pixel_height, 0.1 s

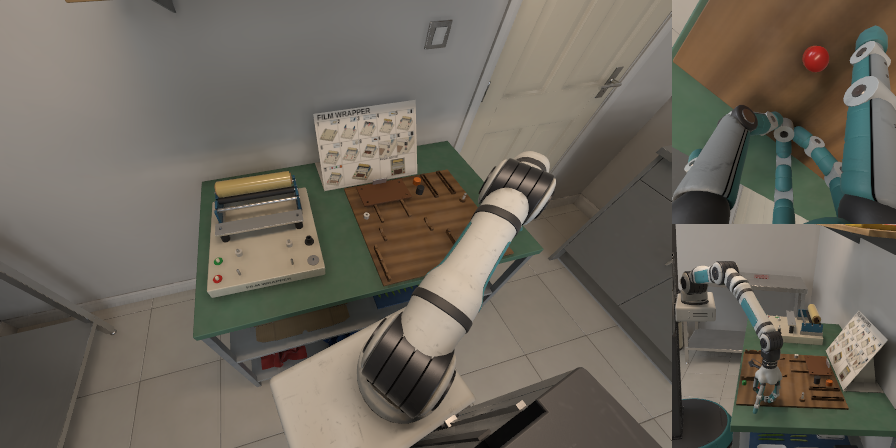R 557 794 648, 0 100 0, -14 0 99, 16, tips 0 -16 146, 100 -33 140, 10 13 146, -10 13 146, -100 -33 140. Base. Camera 819, 0 77 64, 100 0 0

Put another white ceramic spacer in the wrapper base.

R489222038500500500485t500510495i500500500m495493496r506492495l504501502 B500500500
